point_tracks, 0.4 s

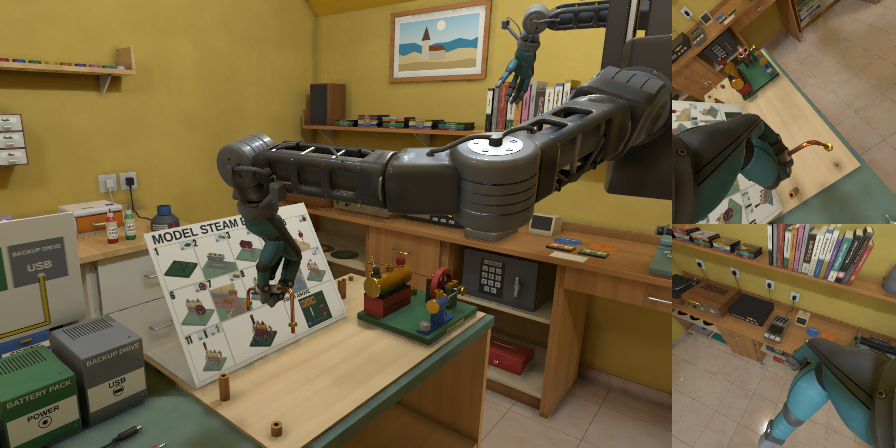R 535 -419 1493, -49 85 19, 58 16 79, 96, tips 15 -12 123, 21 106 124, 4 106 125, -13 107 122. L -112 119 762, -29 96 -8, -61 -24 -75, 0, tips 16 -45 121, 22 -53 124, 6 -51 122, -10 -41 57. Base. Camera 503, 1 -97 -24
0: (525.1, 56.4, 1.470)
1: (497.9, 83.7, 1.447)
2: (508.8, 97.8, 1.539)
3: (0.015, -0.012, 0.123)
4: (0.021, 0.106, 0.124)
5: (0.004, 0.106, 0.125)
6: (-0.013, 0.107, 0.122)
10: (287.8, 225.8, 0.772)
11: (261.6, 295.8, 0.755)
12: (270.5, 297.3, 0.770)
13: (0.016, -0.045, 0.121)
14: (0.022, -0.053, 0.124)
15: (0.006, -0.051, 0.122)
16: (-0.010, -0.041, 0.057)
base: (0.000, 0.000, 0.000)

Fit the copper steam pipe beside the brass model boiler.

0: (525.1, 56.4, 1.470)
1: (497.9, 83.7, 1.447)
2: (508.9, 97.8, 1.539)
10: (325.9, 203.9, 0.832)
11: (302.7, 268.3, 0.816)
12: (310.2, 270.2, 0.831)
13: (0.018, -0.058, 0.116)
14: (0.021, -0.045, 0.121)
15: (0.005, -0.045, 0.120)
16: (-0.010, -0.042, 0.056)
